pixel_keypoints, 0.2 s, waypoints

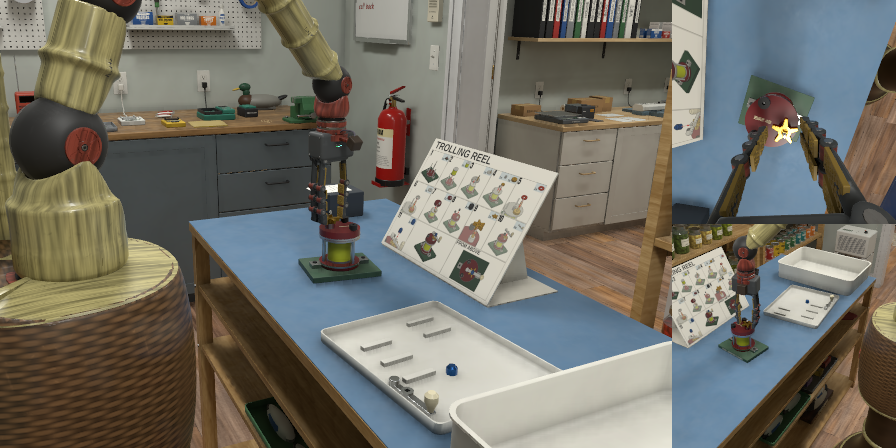R -12 -28 1445, -1 95 30, -77 18 -62, 50. Camera 553, 2 -95 -30

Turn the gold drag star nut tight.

R494400500500474506487486494
